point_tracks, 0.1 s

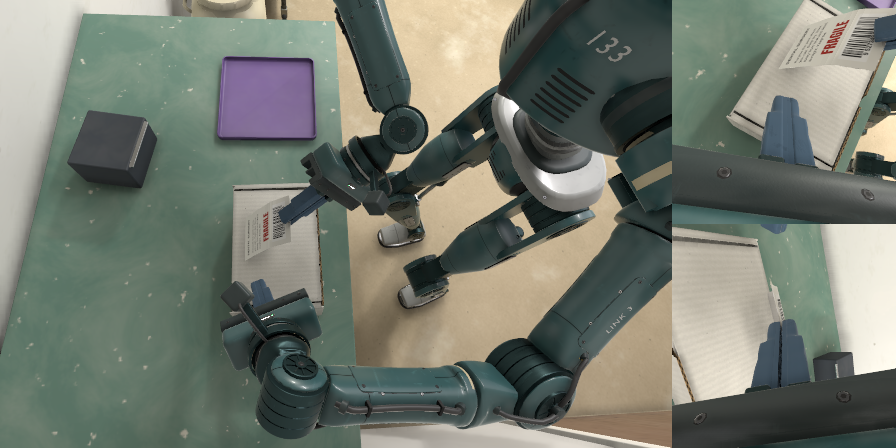R -70 -13 602, -78 54 31, -52 -29 -81, 0. L -109 95 574, -32 -34 88, 92 -34 20, 0. Base. Camera 744, 8 -36 -93
0: (351.8, 167.7, 0.565)
1: (292.5, 216.1, 0.610)
2: (284.3, 212.0, 0.594)
10: (274.4, 339.1, 0.468)
11: (265.5, 286.4, 0.576)
12: (252.2, 291.6, 0.572)
base: (0.000, 0.000, 0.000)

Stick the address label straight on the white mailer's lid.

0: (356.3, 170.4, 0.564)
1: (297.3, 219.3, 0.609)
2: (289.2, 215.5, 0.593)
10: (274.3, 339.0, 0.468)
11: (265.3, 286.2, 0.576)
12: (252.0, 291.4, 0.572)
